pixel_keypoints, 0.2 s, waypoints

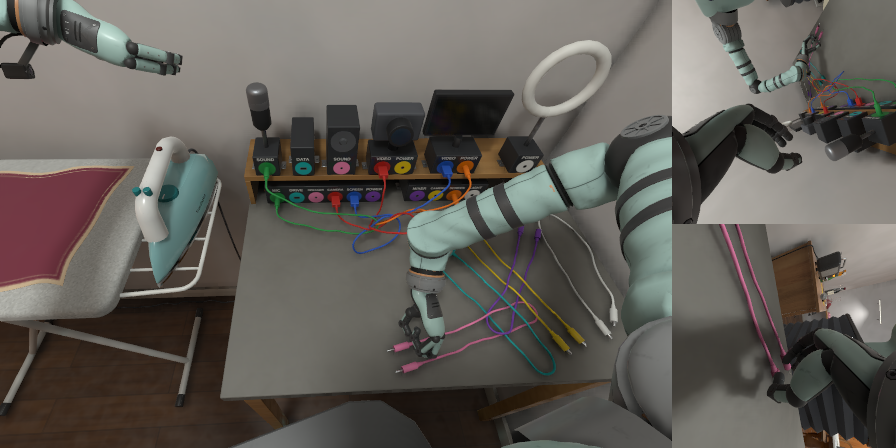R 134 217 587, -43 72 54, 39 69 -60, 8, tips 14 25 90, 15 54 91, 6 37 61. L -244 -232 457, 43 -23 87, -85 -44 30, 20, tips 13 -23 105, 18 -55 105, 4 -56 105. Base. Head -19 46. Camera 606, 3 -61 -79

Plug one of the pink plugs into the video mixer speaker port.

R609624523566667524574692519t500499501i500501501m500500500 L230221500321251498337261501t500500500i500500500m500500500 B500500500
